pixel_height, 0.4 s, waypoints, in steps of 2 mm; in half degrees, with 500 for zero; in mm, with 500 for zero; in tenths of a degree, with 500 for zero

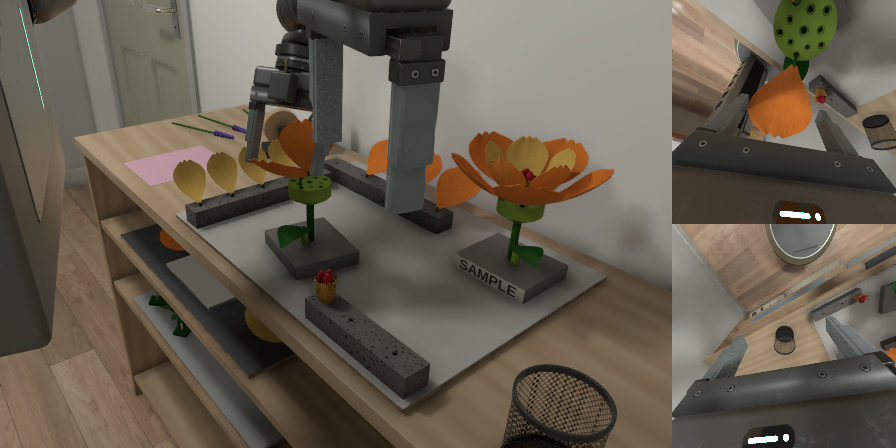R 17 128 337, 0 100 0, -37 0 93, 110. L -70 285 720, -17 93 -34, 90 0 -44, 94. Base. Camera 1371, 0 47 88, 100 -1 0

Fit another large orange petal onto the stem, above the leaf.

R360153621 L298142550540502480500 B500500500
